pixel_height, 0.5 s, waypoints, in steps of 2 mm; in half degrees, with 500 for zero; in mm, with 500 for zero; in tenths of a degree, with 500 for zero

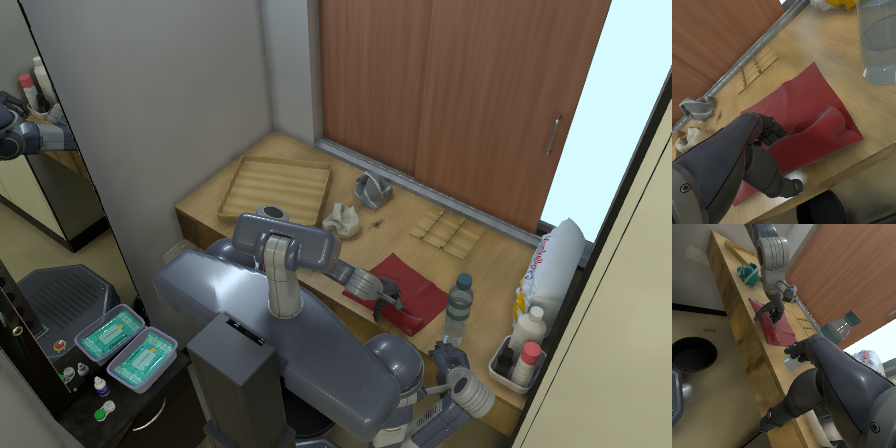R 232 1302 751, -2 98 20, -11 -20 97, 96, tips 15 -12 123, 21 106 124, 4 106 125, -13 107 122, -28 104 102. L 125 1419 1038, -2 100 -3, -60 -3 -80, 71, tips 15 -4 124, 21 -90 126, 4 -90 125, -13 -90 122, -27 -90 109. Base. Camera 2235, -1 72 70, 100 1 0

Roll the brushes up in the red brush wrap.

R438374467501499500500 L383309408502500500499t500498500i500499500m500501500r500505500l499502500 B500500501
